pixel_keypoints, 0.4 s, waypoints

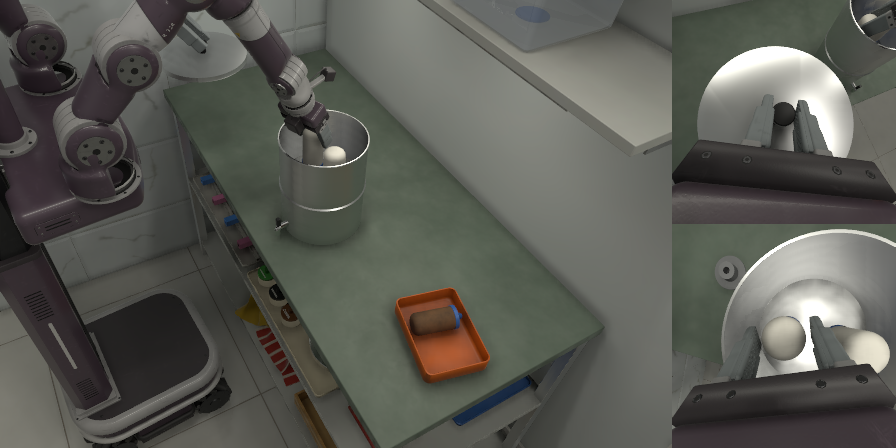R -50 -203 1307, 20 37 91, 81 46 -37, 60. L -316 -428 1348, 64 53 56, -1 73 -68, 27. Base. Camera 1051, 4 -68 -73

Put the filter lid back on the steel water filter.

R461289444460328450490349448 L339181482380241490381234477 B500499500
